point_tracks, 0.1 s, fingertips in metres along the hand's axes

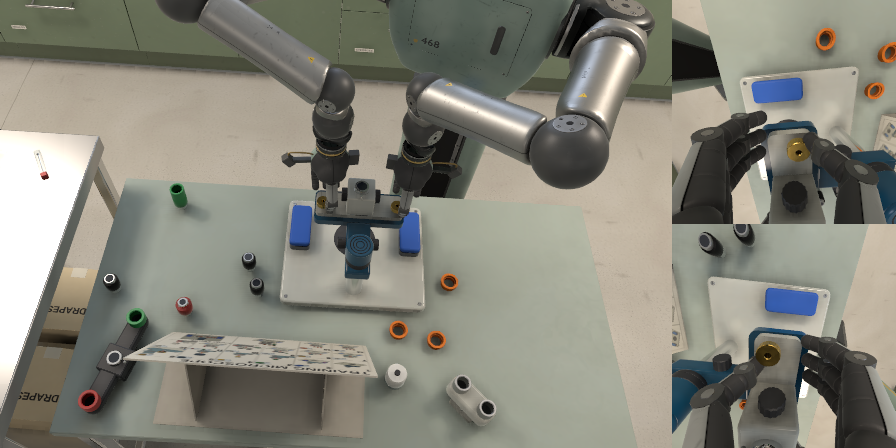R -18 -65 1224, -5 55 83, -14 -83 54, 42, tips 0 -32 145, 23 28 147, 0 28 147, -23 28 147. L 150 -52 1226, -4 55 84, -21 81 -54, 42, tips 0 31 145, 23 -28 147, 0 -28 147, -23 -28 147. Base. Camera 1182, 5 -54 -84
0: (329.4, 156.8, 1.124)
1: (328.8, 204.5, 1.207)
2: (325.0, 181.5, 1.240)
3 thumb: (0.000, -0.032, 0.145)
4 index: (0.023, 0.028, 0.147)
5 middle: (0.000, 0.028, 0.147)
6 ring: (-0.023, 0.028, 0.147)
10: (412.7, 163.8, 1.125)
11: (402.0, 210.3, 1.209)
12: (406.1, 187.9, 1.242)
13 thumb: (0.000, 0.031, 0.145)
14 index: (0.023, -0.028, 0.147)
15 middle: (0.000, -0.028, 0.147)
16 ring: (-0.023, -0.028, 0.147)
base: (0.000, 0.000, 0.000)

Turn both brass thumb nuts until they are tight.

0: (316.3, 158.1, 1.122)
1: (316.4, 205.0, 1.206)
2: (313.1, 182.9, 1.238)
3 thumb: (0.000, -0.029, 0.145)
4 index: (0.023, 0.028, 0.146)
6 ring: (-0.023, 0.028, 0.146)
10: (399.3, 161.4, 1.128)
11: (389.3, 207.3, 1.213)
12: (393.5, 185.6, 1.245)
13 thumb: (0.000, 0.029, 0.144)
14 index: (0.023, -0.027, 0.146)
16 ring: (-0.023, -0.028, 0.146)
